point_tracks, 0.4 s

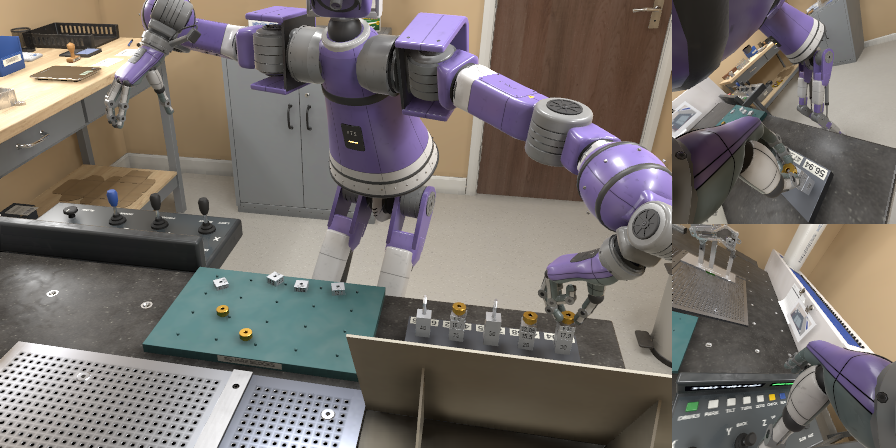R -403 -228 1294, 1 88 48, -73 34 -59, 96, tips 15 -12 123, 21 106 124, 4 106 125, -13 107 122. L 363 141 965, 1 87 49, 73 32 -60, 12, tips 21 -32 125, 24 -61 126, 6 -57 125, -10 -43 55. Camera 695, -1 -87 -48
0: (133.4, 57.1, 1.236)
1: (167.8, 108.4, 1.328)
2: (117.1, 121.2, 1.260)
3: (0.015, -0.012, 0.123)
4: (0.021, 0.106, 0.124)
5: (0.004, 0.106, 0.125)
6: (-0.013, 0.107, 0.122)
10: (580.9, 247.6, 0.907)
11: (576.8, 317.1, 0.956)
12: (557.2, 308.7, 0.975)
13: (0.021, -0.032, 0.125)
14: (0.024, -0.061, 0.126)
15: (0.006, -0.057, 0.125)
16: (-0.010, -0.043, 0.055)

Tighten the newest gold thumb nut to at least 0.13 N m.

0: (133.5, 57.0, 1.237)
1: (167.8, 108.3, 1.329)
2: (117.2, 121.0, 1.260)
10: (581.0, 246.2, 0.907)
11: (578.8, 316.6, 0.954)
12: (555.6, 306.6, 0.977)
13: (0.021, -0.028, 0.125)
14: (0.024, -0.064, 0.126)
15: (0.006, -0.061, 0.125)
